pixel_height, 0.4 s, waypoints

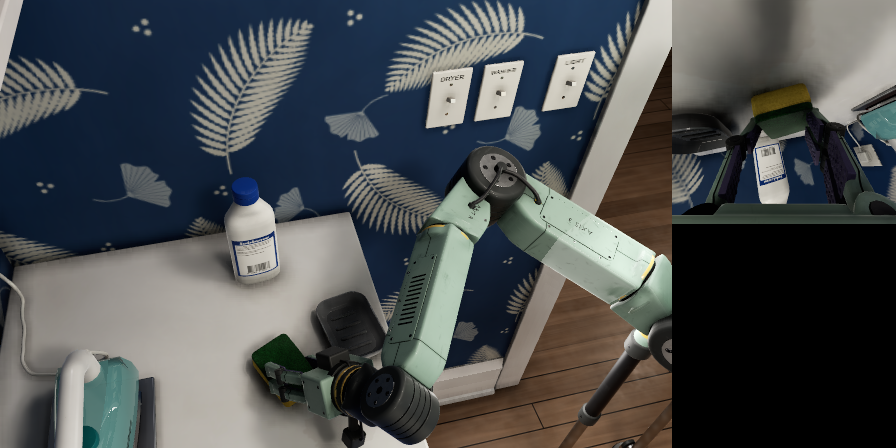R -60 809 450, -54 65 54, -81 -24 -53, 55. Camera 848, 0 73 68, 100 0 0

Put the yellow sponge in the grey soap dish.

R295370039500500500492
